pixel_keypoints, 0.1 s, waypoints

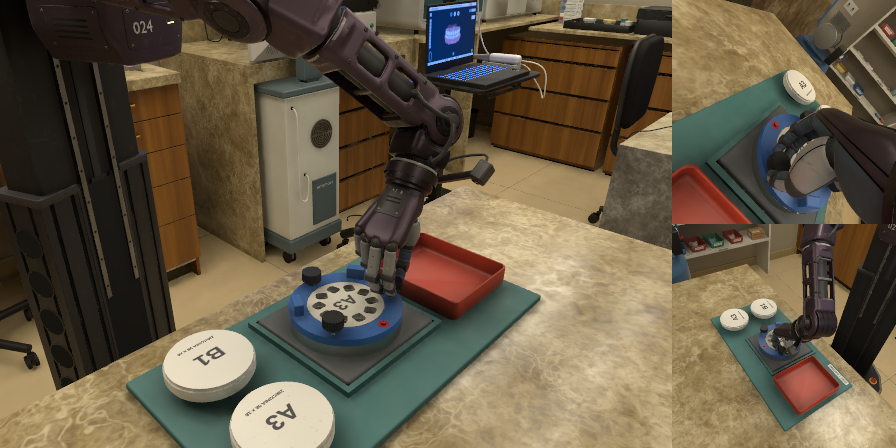R 70 71 658, 0 89 46, -58 38 -72, 16, tips 13 25 104, 19 53 105, 6 54 104, -8 34 54, -18 33 49. Base. Camera 427, 0 -89 -45

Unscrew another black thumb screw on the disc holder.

R560453497560580490551592506t507542474i497479490m498480489r500500498l500500499 B500500500
